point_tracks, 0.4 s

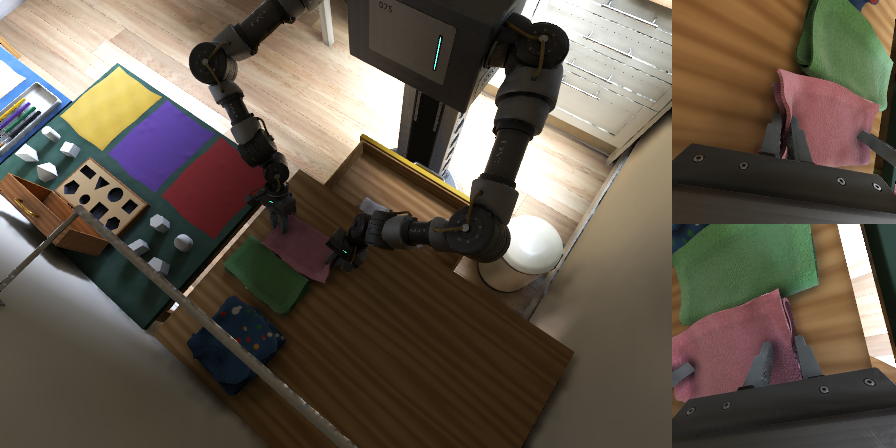R -175 10 1251, -3 80 60, -75 -42 52, 31. L -13 114 1192, -47 49 73, -77 -64 -7, 10. Base. Camera 1949, -8 -37 -93
0: (276.3, 193.7, 1.179)
1: (284.0, 229.8, 1.238)
2: (272.9, 222.8, 1.264)
10: (350.9, 243.3, 1.104)
11: (326.5, 258.4, 1.191)
12: (334.3, 264.8, 1.193)
base: (0.000, 0.000, 0.000)

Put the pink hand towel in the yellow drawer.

0: (275.7, 194.0, 1.182)
1: (283.9, 230.2, 1.239)
2: (274.8, 224.6, 1.263)
10: (350.7, 243.6, 1.104)
11: (326.9, 259.0, 1.192)
12: (333.8, 264.7, 1.193)
base: (0.000, 0.000, -0.001)
